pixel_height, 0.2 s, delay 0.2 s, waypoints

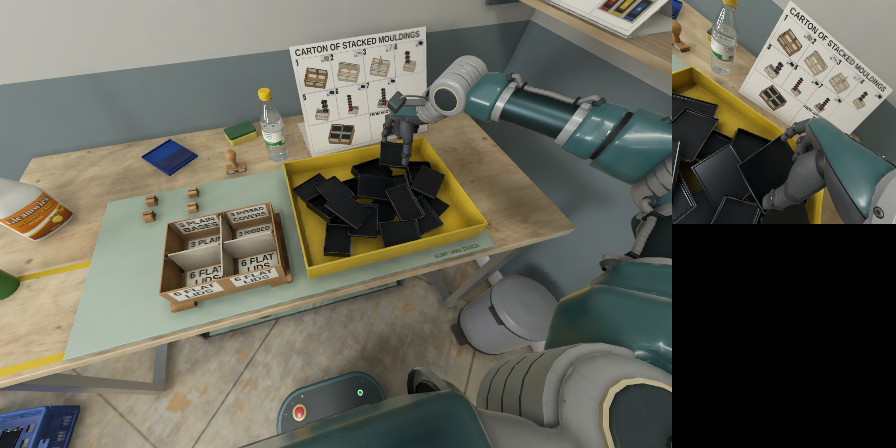R 147 429 525, -6 100 -5, -31 3 95, 57, tips 13 -4 125, 23 93 126, 6 44 74, -10 40 66, -22 39 60. Base. Camera 574, 0 83 56, 100 0 0

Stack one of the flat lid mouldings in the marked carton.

R362165143505441501512t500492498i500507499m500500500r500500501l501500500 B500500500
